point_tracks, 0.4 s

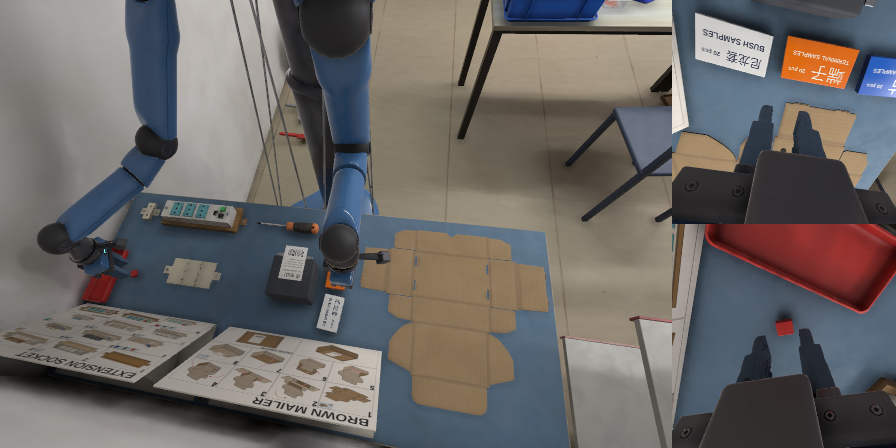R -627 132 973, 10 44 89, -42 -79 44, 31. L 29 135 836, 10 44 89, 17 -89 42, 24. Base. Camera 921, -10 -44 -89
0: (90.8, 253.4, 0.866)
1: (123.1, 275.4, 0.962)
2: (120.6, 260.6, 0.984)
10: (342.4, 260.3, 0.729)
11: (347.6, 268.1, 0.846)
12: (345.0, 284.7, 0.827)
base: (0.000, 0.000, 0.000)

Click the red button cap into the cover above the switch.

0: (94.4, 255.0, 0.877)
1: (125.9, 276.5, 0.973)
2: (123.5, 261.8, 0.995)
10: (342.4, 260.3, 0.729)
11: (347.6, 268.2, 0.846)
12: (345.0, 284.7, 0.827)
